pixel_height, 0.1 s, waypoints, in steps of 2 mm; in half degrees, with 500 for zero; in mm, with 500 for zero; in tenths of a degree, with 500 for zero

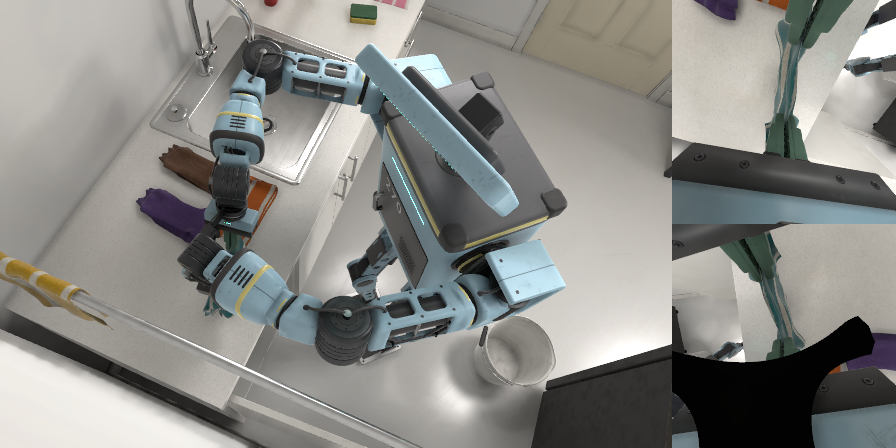R -171 1097 457, -8 96 -28, -96 -1 26, 3. L -192 1102 357, 1 100 6, 97 1 -26, 3. Base. Camera 2173, 7 90 43, 100 -7 0

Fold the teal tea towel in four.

R231244537500500500497 L218284535500500500497 B500500500
